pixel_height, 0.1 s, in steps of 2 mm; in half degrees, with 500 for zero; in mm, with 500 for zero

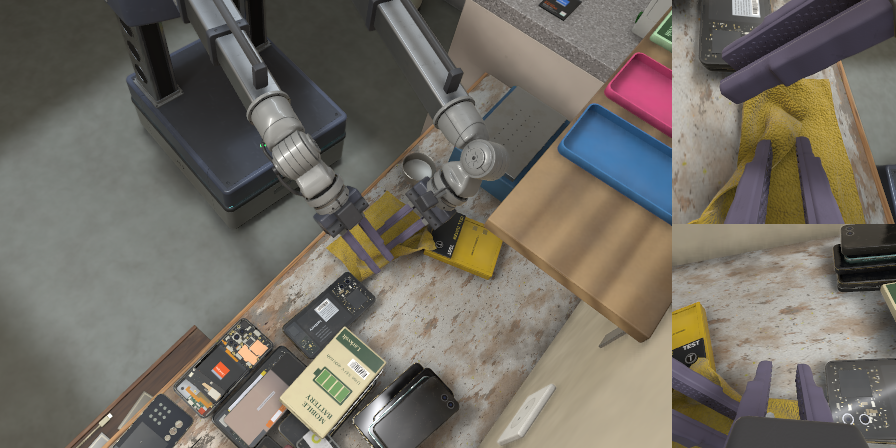R 144 913 413, 63 63 -45, -71 23 -66, 20. L 160 950 474, -57 79 -22, -65 -27 71, 20. Camera 1740, 7 88 47, 100 -7 0

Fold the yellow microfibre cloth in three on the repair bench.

R376257413516505491503 L385236398498500505500
